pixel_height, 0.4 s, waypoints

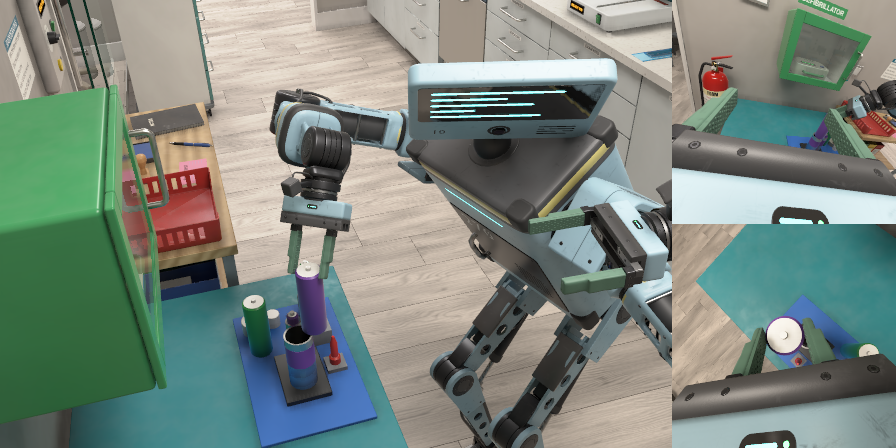R -97 735 938, -20 80 -56, -94 1 35, 46. L 243 556 714, -99 7 -11, -11 -4 99, 110. Base. Camera 1039, -4 57 82, 100 7 0

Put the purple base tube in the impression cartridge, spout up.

R288266301500500500494 L553253483 B500500500
